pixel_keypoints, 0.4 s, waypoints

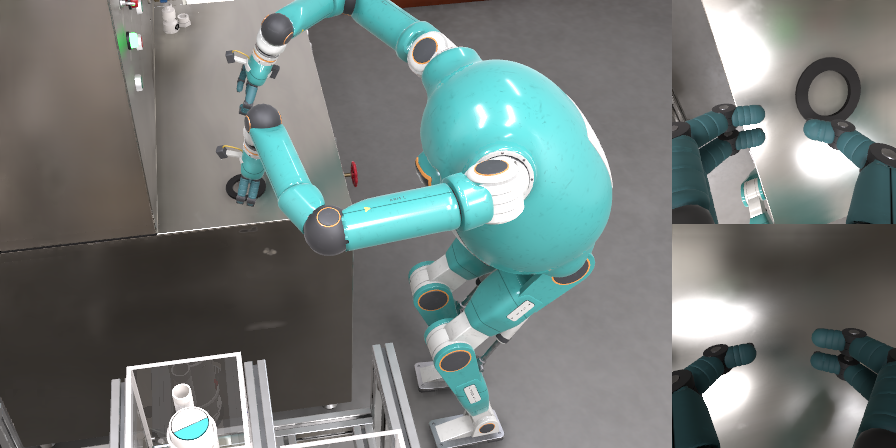R -228 -299 2134, -41 59 70, -2 -77 64, 46, tips 0 -32 130, 12 31 131, -12 31 131. L -197 -75 1957, -21 56 80, 11 -80 59, 32, tips 0 25 130, 12 -24 131, -12 -24 130. Camera 1349, -1 -72 -69

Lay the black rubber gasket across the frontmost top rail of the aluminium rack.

R423263500405327501407304499t500500500i500501500m500500500 L423398538407442528400464521t500500500i500500500m500500500
